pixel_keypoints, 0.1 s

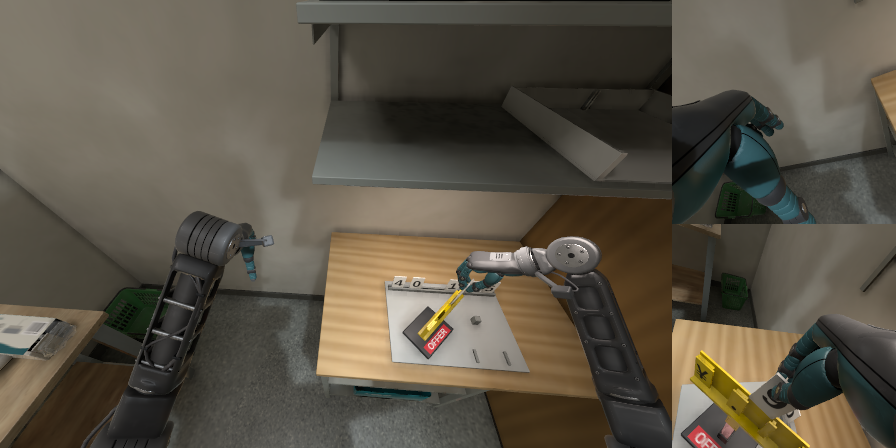R 348 166 594, -13 75 65, -82 -45 36, 0, tips 16 41 124, 20 55 125, 4 52 125, -13 48 122. L -213 83 569, 0 69 72, 28 69 -67, 96, tips 15 12 123, 21 -106 124, 4 -106 125, -13 -107 122. Base. Camera 858, 0 -69 -72

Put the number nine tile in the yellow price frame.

R654548509631595508623589508t500517493i500489495m500494497r500498499 L401498500 B500500500
